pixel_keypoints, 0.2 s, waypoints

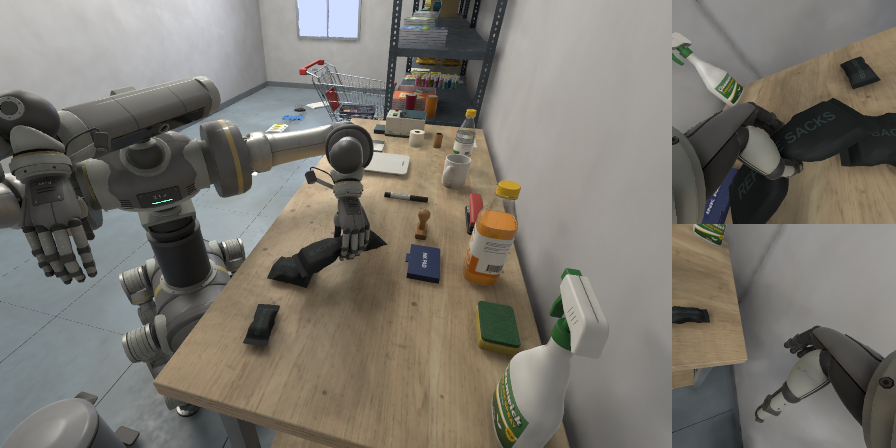R -371 42 494, 0 82 57, 50 50 -71, 81, tips 13 -10 103, 18 89 104, 3 90 105, -11 90 102, -24 88 86. L 11 55 727, -16 84 52, -30 -54 78, 34, tips 14 -14 105, 17 -62 106, 3 -60 105, -11 -57 102, -24 -58 92. Camera 535, 1 -82 -57

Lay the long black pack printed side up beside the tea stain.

R214433501 L505452544494512536496527553t499495499i500504499m500502500r500501500l501501500
